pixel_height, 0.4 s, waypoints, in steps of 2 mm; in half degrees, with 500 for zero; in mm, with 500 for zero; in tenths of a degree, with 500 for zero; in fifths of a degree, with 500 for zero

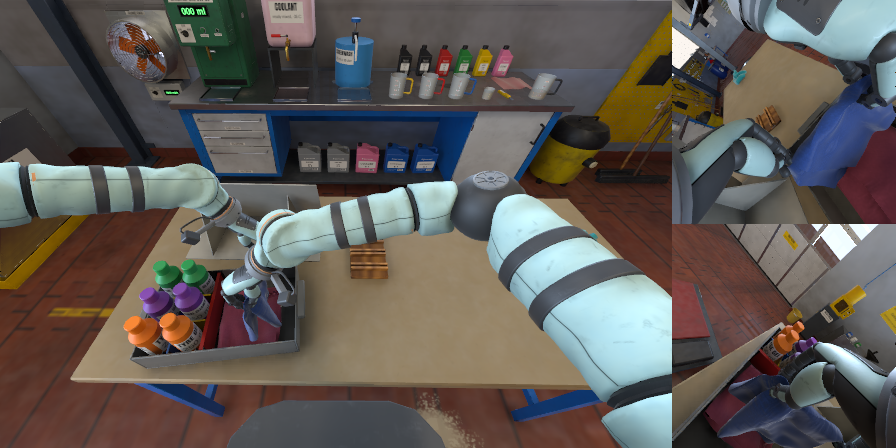R -174 477 236, 0 100 0, -100 0 -9, 0, tips 14 34 104, 17 48 105, 2 46 105. L -185 477 359, -16 99 -1, -98 -16 -9, 0, tips 11 -51 98, 17 -35 102, 4 -34 99. Base. Head 0 45. Camera 1503, 0 72 69, 100 0 0

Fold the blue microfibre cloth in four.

R258294528499500505500t504533479i499478488m501490494 L264243528501500492500t506483487i497516490m501501499 B500500500
